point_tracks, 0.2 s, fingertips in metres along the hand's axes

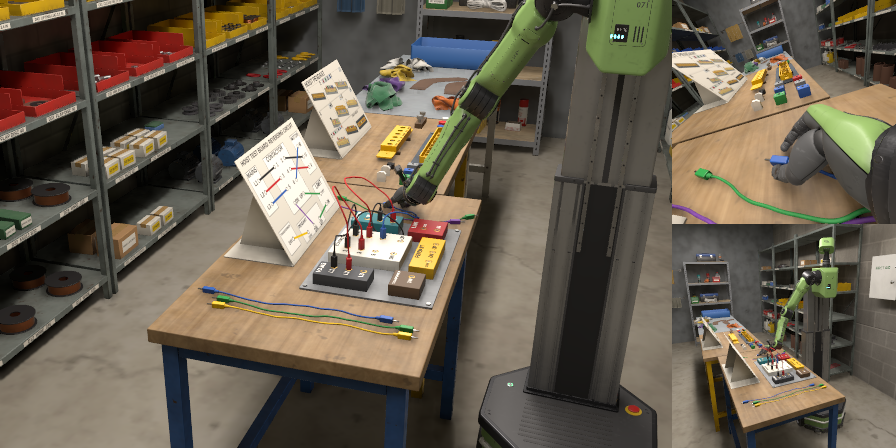R 164 -64 2324, -64 39 67, 59 -31 74, 13, tips 15 27 124, 15 67 125, 6 43 74, -10 40 66. Base. Camera 1676, 1 -92 -40
0: (417.9, 184.8, 2.244)
1: (386.6, 203.2, 2.312)
2: (392.6, 200.0, 2.336)
3 thumb: (0.015, 0.027, 0.124)
4 index: (0.015, 0.067, 0.125)
5 middle: (0.006, 0.043, 0.074)
6 ring: (-0.010, 0.040, 0.066)
base: (0.000, 0.000, 0.000)

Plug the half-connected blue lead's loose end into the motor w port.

0: (417.5, 185.1, 2.245)
1: (386.4, 203.9, 2.312)
2: (392.3, 200.7, 2.337)
4 index: (0.015, 0.066, 0.125)
